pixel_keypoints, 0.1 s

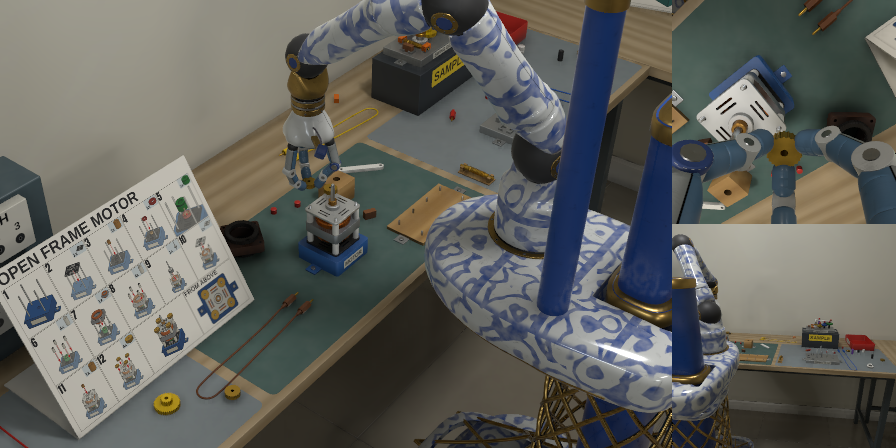R -49 -81 1831, -1 80 60, -97 -15 20, 18, tips 0 -17 146, 15 9 146, -15 8 146. Base. Camera 1257, 0 -79 -61

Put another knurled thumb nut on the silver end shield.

R471358517478442518466439516t500511495i485492492m515492492
